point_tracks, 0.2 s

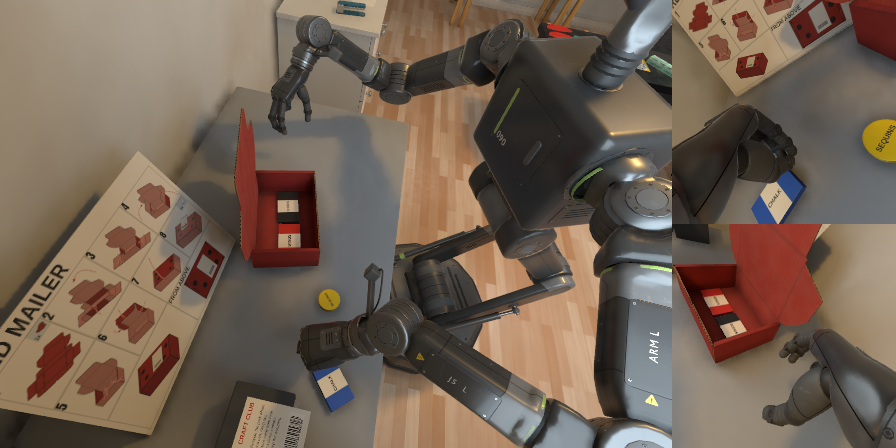R -110 -272 899, 7 70 71, -76 50 -42, 69, tips 14 5 125, 24 88 126, 6 89 125, -10 40 66, -22 39 59. L -37 248 667, -12 55 82, 99 3 13, 0, tips 15 -41 124, 24 -50 125, 6 -50 125, -10 -41 61, -21 -40 55. Base. Camera 1503, 10 -55 -83
0: (286.3, 76.8, 0.814)
1: (307.0, 116.1, 0.918)
2: (280.4, 128.2, 0.880)
3: (0.014, 0.005, 0.125)
4: (0.024, 0.088, 0.126)
5: (0.006, 0.089, 0.125)
6: (-0.010, 0.040, 0.066)
7: (-0.022, 0.039, 0.059)
10: (321.9, 329.7, 0.568)
11: (321.3, 346.9, 0.668)
12: (311.3, 347.1, 0.666)
13: (0.015, -0.041, 0.124)
14: (0.024, -0.050, 0.125)
15: (0.006, -0.050, 0.125)
16: (-0.010, -0.041, 0.061)
17: (-0.021, -0.040, 0.055)
base: (0.000, 0.000, 0.000)

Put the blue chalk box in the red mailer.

0: (286.4, 76.8, 0.814)
1: (307.1, 116.1, 0.917)
2: (280.5, 128.2, 0.880)
3: (0.015, 0.005, 0.125)
6: (-0.010, 0.040, 0.065)
7: (-0.021, 0.039, 0.059)
10: (330.2, 342.9, 0.560)
11: (336.5, 355.6, 0.665)
12: (309.9, 361.6, 0.653)
13: (0.015, -0.018, 0.125)
14: (0.026, -0.074, 0.127)
15: (0.007, -0.073, 0.126)
16: (-0.010, -0.041, 0.063)
17: (-0.021, -0.040, 0.057)
